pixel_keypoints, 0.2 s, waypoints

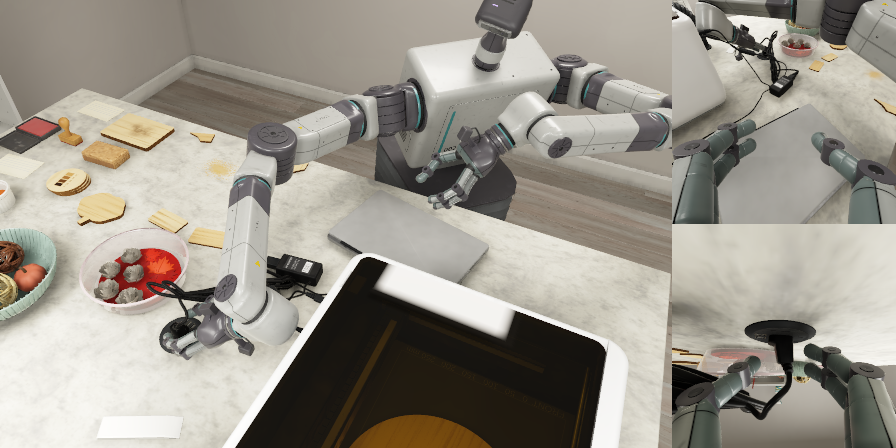R -287 195 976, -77 19 61, -34 68 -65, 47, tips 0 -34 145, 12 29 147, -12 30 147. L 192 -73 1060, -78 57 26, -25 -66 71, 60, tips 0 39 145, 12 -38 146, -12 -38 147. Camera 1748, 0 -73 -68

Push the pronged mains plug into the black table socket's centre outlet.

R388643502356633499339671503t500501500i500500500m500501500 L642393500585427502601465498t500501501i500500500m500500500
